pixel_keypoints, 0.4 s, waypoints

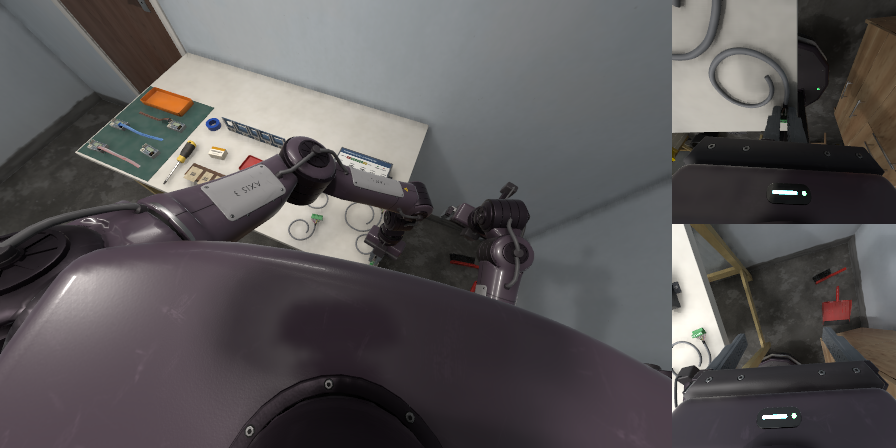R 369 7 649, 19 11 98, 83 51 -22, 110. L 128 118 748, -20 64 74, 84 51 -22, 9. Camera 751, 0 -39 -92

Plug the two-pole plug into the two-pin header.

R643495500 L555504414542543427536537425
